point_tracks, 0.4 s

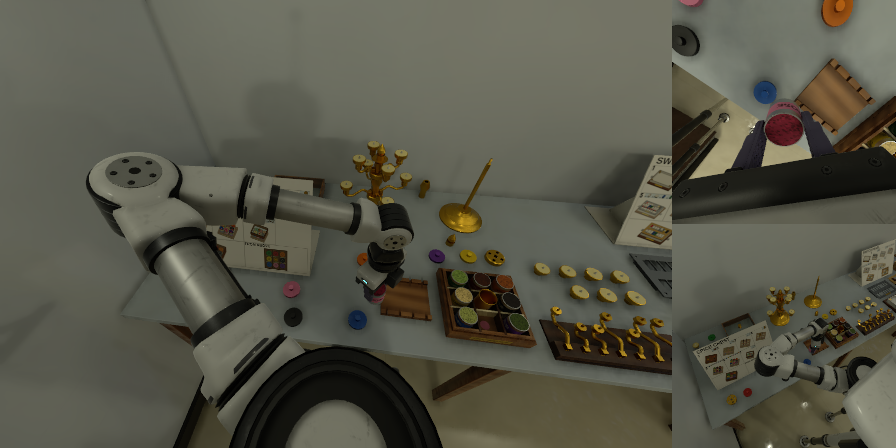R 97 155 597, 0 67 74, 71 -52 47, 45. Base. Head 0 48. Camera 697, 0 -67 -74
0: (382.1, 259.2, 0.508)
1: (366.5, 296.3, 0.582)
2: (383.6, 278.9, 0.612)
base: (0.000, 0.000, 0.000)
head: (-0.001, 0.839)

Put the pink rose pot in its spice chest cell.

0: (435.2, 264.3, 0.500)
1: (413.3, 299.5, 0.576)
2: (427.0, 285.2, 0.601)
head: (0.002, 0.841)
